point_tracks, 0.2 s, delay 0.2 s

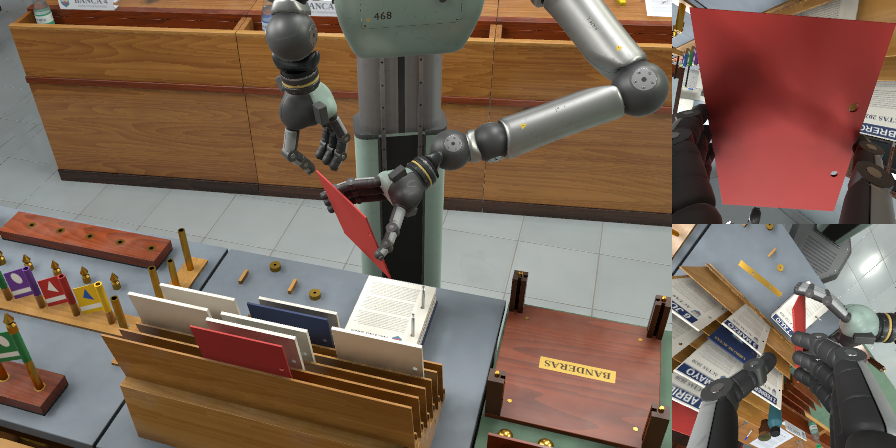R -31 -107 1294, 15 75 64, 83 -45 33, 16, tips 0 -17 145, 23 17 147, 0 17 147, -23 17 147. L 34 5 1405, -78 61 -13, 56 58 -59, 126, tips 0 82 141, 23 -81 142, 0 -81 142, -23 -81 142. Base. Camera 1165, -6 -78 -62
0: (304.0, 98.9, 1.217)
1: (307.5, 164.2, 1.288)
2: (325.5, 155.0, 1.300)
3: (0.000, -0.017, 0.145)
4: (0.023, 0.017, 0.147)
5: (0.000, 0.017, 0.147)
6: (-0.023, 0.017, 0.147)
10: (403.5, 185.8, 1.421)
11: (377.0, 249.5, 1.362)
12: (331.4, 202.9, 1.448)
13: (0.000, 0.082, 0.141)
14: (0.023, -0.081, 0.142)
15: (0.000, -0.081, 0.142)
16: (-0.023, -0.081, 0.142)
base: (0.000, 0.000, 0.000)

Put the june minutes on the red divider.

0: (255.7, 141.3, 1.237)
1: (254.0, 209.1, 1.291)
2: (271.4, 199.0, 1.316)
3: (0.000, -0.020, 0.145)
4: (0.023, 0.019, 0.146)
5: (0.000, 0.019, 0.147)
6: (-0.023, 0.019, 0.147)
10: (399.3, 195.1, 1.425)
11: (395.0, 270.4, 1.411)
12: (337.0, 228.5, 1.474)
13: (0.000, 0.065, 0.148)
14: (0.023, -0.071, 0.146)
15: (0.000, -0.073, 0.145)
16: (-0.023, -0.072, 0.145)
